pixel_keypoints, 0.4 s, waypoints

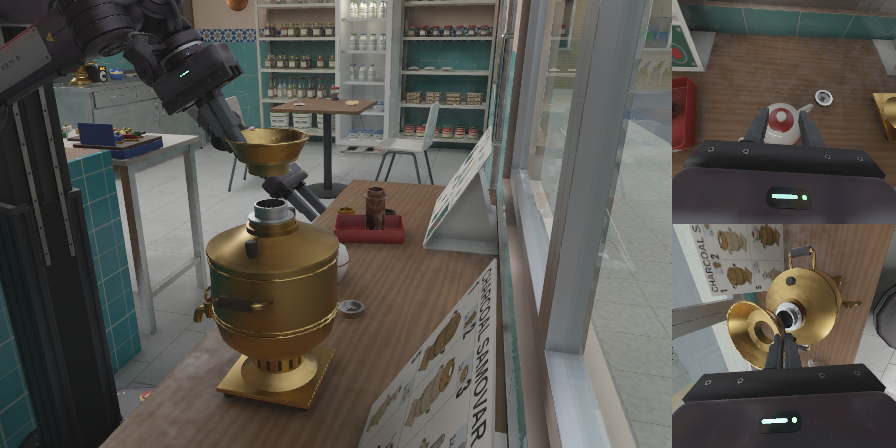R -142 -116 714, 49 85 18, -84 40 36, 3. L -45 -27 1129, 70 71 -3, -36 32 -88, 42. Base. Camera 522, 0 -94 -34

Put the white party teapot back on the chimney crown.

R354291513405399513394408511 L448438503480501504491489504 B500500500
